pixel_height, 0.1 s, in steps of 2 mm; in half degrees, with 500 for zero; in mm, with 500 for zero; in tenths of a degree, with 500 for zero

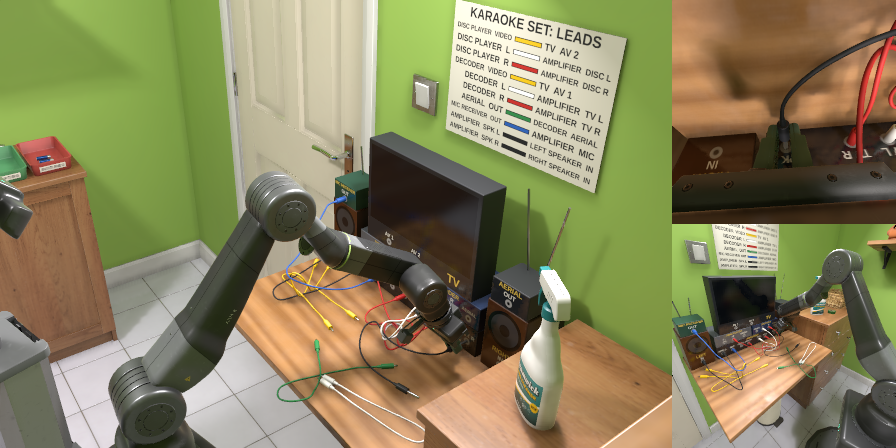R 259 983 1170, 38 89 27, -57 0 82, 13. Base. Camera 1822, 0 49 87, 100 1 0

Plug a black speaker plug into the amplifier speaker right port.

R454344420500500500487 B500500500
